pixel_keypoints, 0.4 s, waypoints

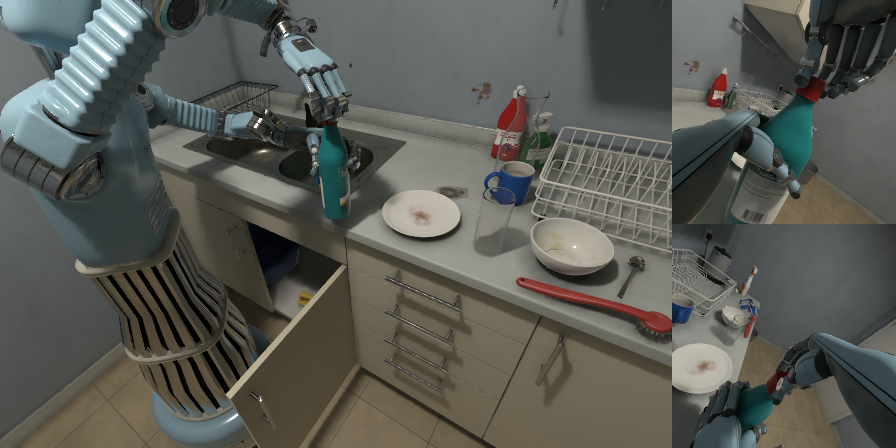R -16 -242 743, 8 78 62, 59 46 -66, 31, tips 16 66 127, 25 113 128, 6 113 128, -11 106 123, -28 108 106. L -7 -134 810, 15 89 -43, -98 18 3, 67, tips 16 -43 128, 24 -126 128, 6 -127 128, -11 -129 123, -28 -129 107. Camera 1450, -8 -77 -63

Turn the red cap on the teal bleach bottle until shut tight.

R486239499486327493496334506t500502500i500498500m500499500r500500500l500500500 L489353499481417499511408499t500487501i500513499m500507499r501504500l501503501
